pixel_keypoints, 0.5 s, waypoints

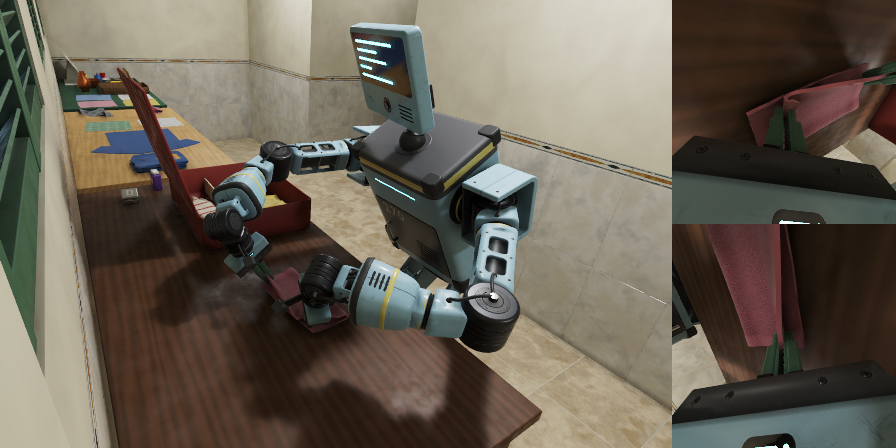R -185 144 1072, 40 69 61, -68 66 -30, 3. L -66 215 948, -19 53 83, -24 -84 49, 4. Base. Camera 654, 6 -89 -45

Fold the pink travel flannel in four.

R407535500436569503425586498 L479603500470615508474649491 B500500500
